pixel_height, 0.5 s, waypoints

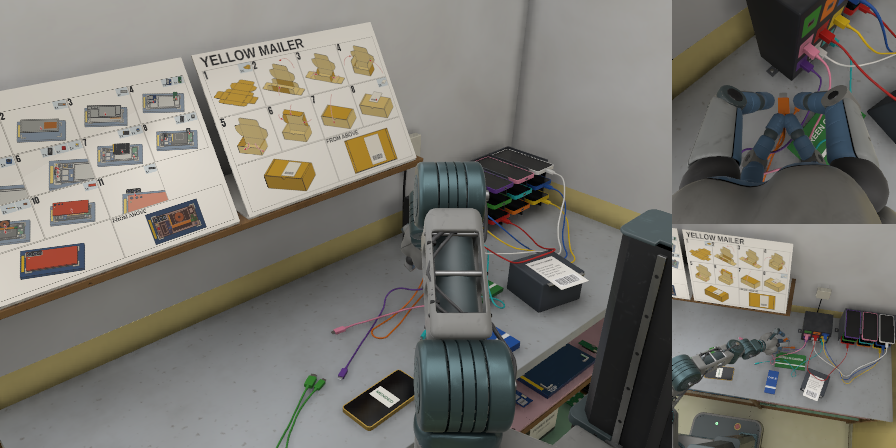R 191 754 1262, 10 68 73, 64 52 -57, 22, tips 0 -30 158, 30 0 157, 0 11 156, -10 0 156. Base. Camera 854, -1 47 88, 100 1 0

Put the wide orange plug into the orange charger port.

R422244169504429501485t500500500i500500500m500483489r516500490 B500500500
